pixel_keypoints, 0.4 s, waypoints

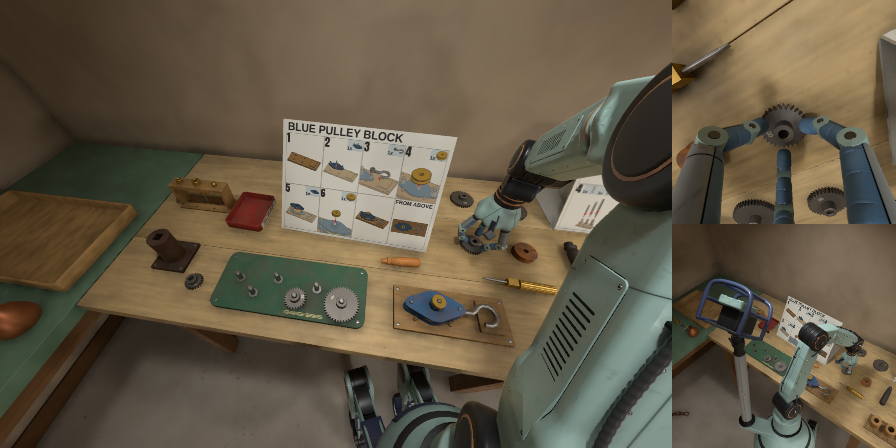R 385 42 642, 0 63 78, -40 -71 58, 40, tips 0 -28 146, 24 14 147, -25 14 147. Base. Camera 557, 0 -63 -78

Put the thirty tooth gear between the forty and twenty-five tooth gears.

R661480508644534511630512503i500501499m500499500 B500500500
